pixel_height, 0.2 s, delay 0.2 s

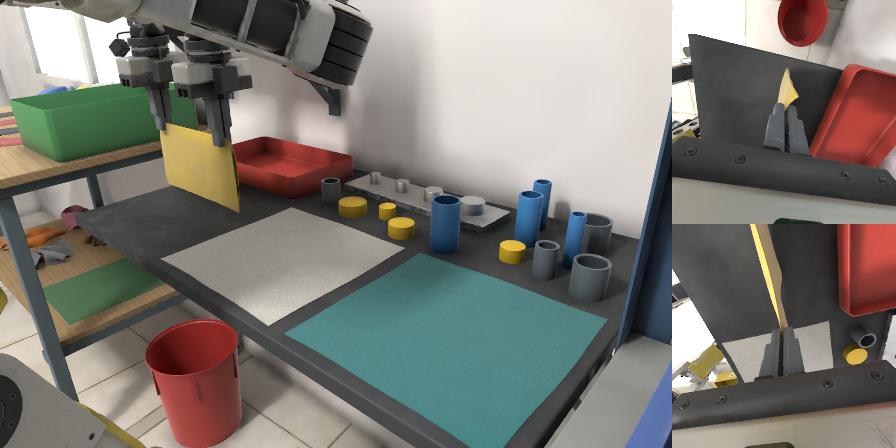R -193 199 802, 0 100 0, 70 0 71, 2. L -329 198 935, 0 100 0, 70 0 71, 2. Base. Camera 335, -2 41 91, 100 4 0

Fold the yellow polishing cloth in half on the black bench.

R217151116500500500498 L160134117500500500498 B500500500
